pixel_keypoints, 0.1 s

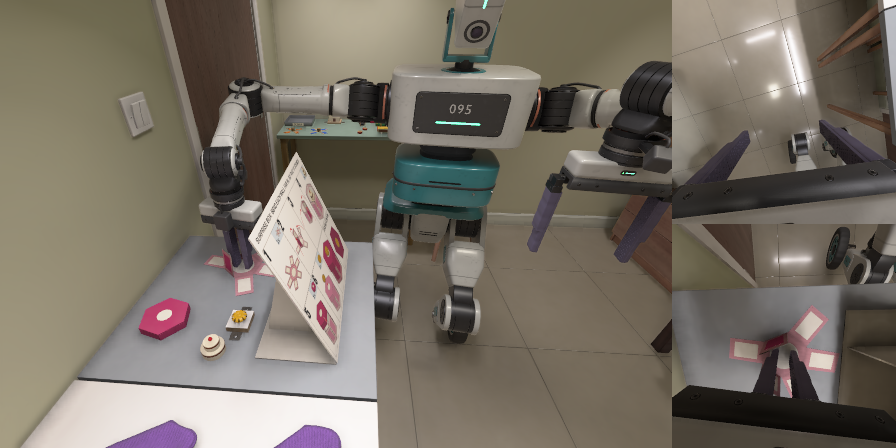R -228 92 773, 1 83 55, 97 14 -22, 20. L 421 42 550, 1 84 55, -98 -11 18, 128. Base. Camera 512, -1 -84 -55

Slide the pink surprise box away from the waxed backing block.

R394494505396553505411557505 L771443500693527500787542500 B500500500
